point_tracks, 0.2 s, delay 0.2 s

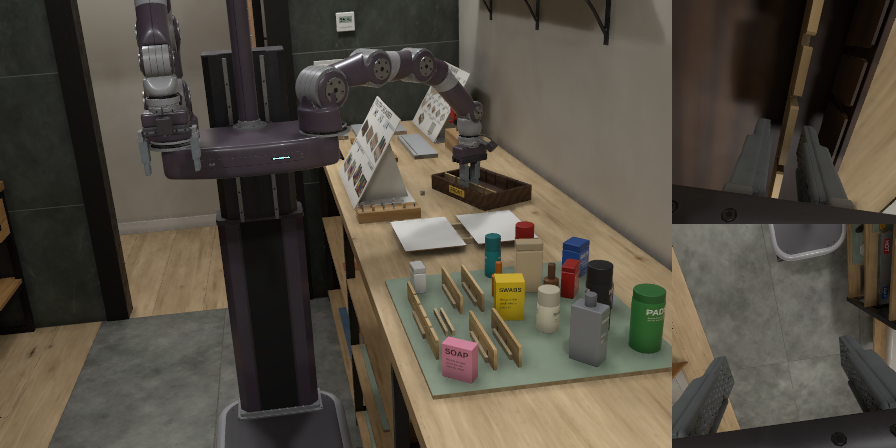R -352 -124 1544, 7 94 34, 99 -10 9, 94. L 410 -123 2198, 7 94 33, -90 20 -39, 26. Base. Camera 705, -7 -94 -34
0: (163.7, 110.6, 1.502)
1: (145.1, 168.2, 1.538)
2: (198.5, 163.2, 1.549)
10: (468.6, 144.6, 2.158)
11: (462.6, 184.2, 2.189)
12: (474.8, 181.5, 2.207)
base: (0.000, 0.000, 0.000)

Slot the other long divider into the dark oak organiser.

0: (163.5, 110.6, 1.502)
1: (145.0, 168.2, 1.539)
2: (198.4, 163.2, 1.549)
10: (468.3, 144.8, 2.156)
11: (462.3, 184.4, 2.187)
12: (474.6, 181.7, 2.205)
